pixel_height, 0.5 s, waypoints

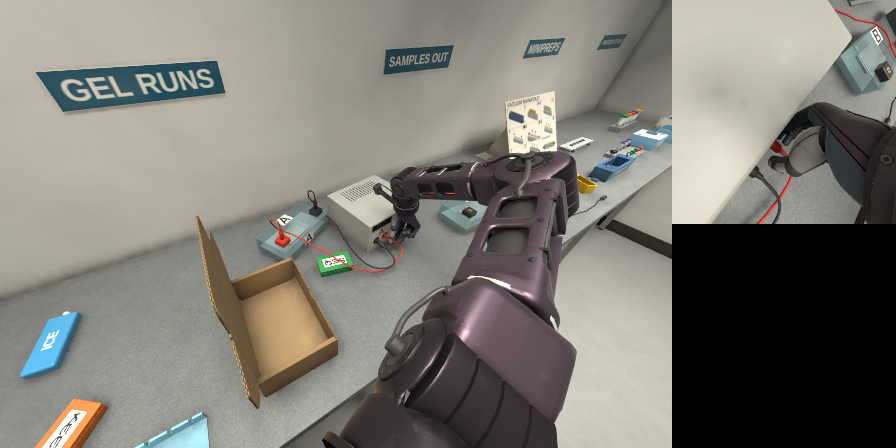R 173 501 513, -32 90 -30, 69 44 58, 22, tips 12 22 104, 20 57 105, 6 57 105, -8 34 54, -18 33 48. Base. Head -50 40. Camera 543, 0 65 76, 100 0 0

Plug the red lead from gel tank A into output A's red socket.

R393239042500500500483t500509500i499491500m500491500r500500501l501500502 B500500500
